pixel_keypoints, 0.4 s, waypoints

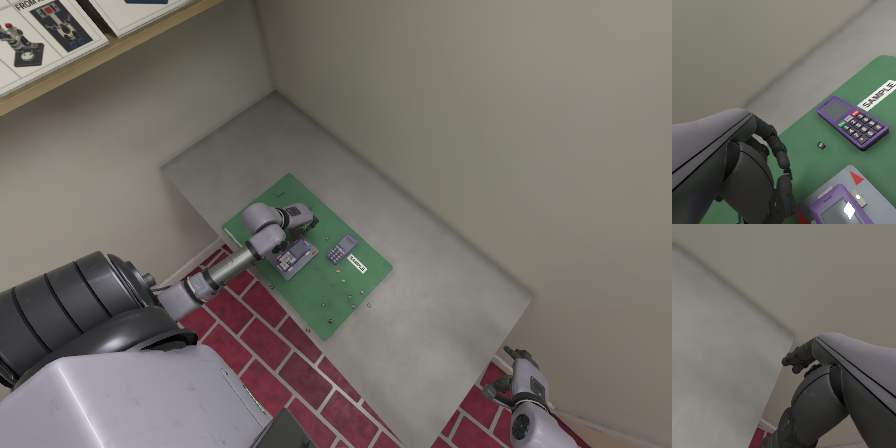R 416 371 667, 0 38 92, 70 -66 27, 96, tips 15 -12 123, 26 105 124, 5 106 125, -16 106 122, -40 102 103. L -101 19 872, 3 41 91, -77 59 -24, 1, tips 15 -34 108, 22 -56 109, 5 -45 64, -12 -42 57, -28 -39 52. Base. Head 45 68. Camera 889, 0 -38 -92

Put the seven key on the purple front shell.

R694727500649744500673689500t500500500i500500500m500500500r500500500 L452499486457523490460522485t501495498i500504498m500500500r500501501l500501501 B500500500
